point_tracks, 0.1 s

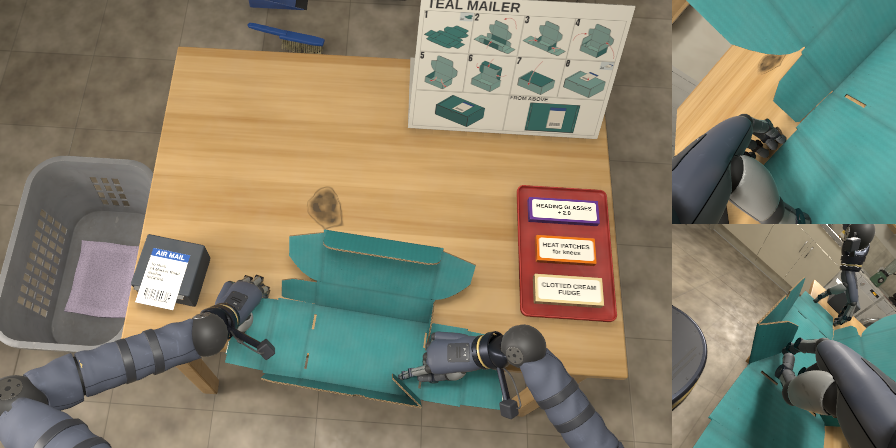R 189 282 1354, -11 38 92, -99 -10 -7, 0, tips 33 78 94, 29 110 122, 5 41 64, -10 37 59, -22 37 55. L -166 180 1414, 1 39 92, -37 85 -36, 86, tips 13 7 123, 21 -94 125, 4 -93 125, -12 -89 122, -27 -88 110. Base. Camera 2124, -1 -39 -92
0: (450.1, 358.1, 1.243)
1: (439.2, 371.2, 1.355)
2: (428.9, 370.3, 1.353)
3: (0.033, 0.078, 0.094)
4: (0.029, 0.110, 0.122)
5: (0.005, 0.041, 0.064)
6: (-0.010, 0.037, 0.059)
7: (-0.022, 0.037, 0.055)
10: (244.6, 295.0, 1.304)
11: (240.9, 337.3, 1.395)
12: (262.9, 289.5, 1.433)
13: (0.013, 0.007, 0.123)
14: (0.021, -0.094, 0.125)
15: (0.004, -0.093, 0.125)
16: (-0.012, -0.089, 0.122)
17: (-0.027, -0.088, 0.110)
base: (0.000, 0.000, 0.000)

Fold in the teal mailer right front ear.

0: (467.5, 357.5, 1.240)
1: (453.1, 370.4, 1.352)
2: (442.9, 368.5, 1.350)
3: (0.033, 0.078, 0.095)
4: (0.030, 0.110, 0.122)
6: (-0.010, 0.038, 0.059)
7: (-0.022, 0.038, 0.055)
10: (243.6, 298.9, 1.315)
11: (242.1, 336.2, 1.410)
12: (260.6, 295.3, 1.442)
13: (0.015, 0.000, 0.124)
14: (0.021, -0.093, 0.125)
16: (-0.013, -0.088, 0.122)
17: (-0.027, -0.090, 0.109)
